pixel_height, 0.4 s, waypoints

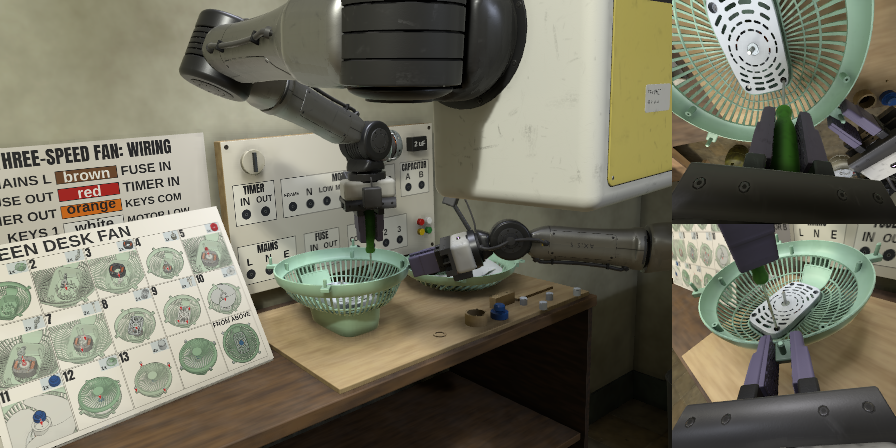R 136 298 1027, -95 27 19, 20 0 98, 16. L 49 234 1028, 0 100 0, 99 0 16, 21. Base. Camera 431, -1 20 98, 100 6 0

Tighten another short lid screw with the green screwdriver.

R417263133500500500493 L367234195500389499492
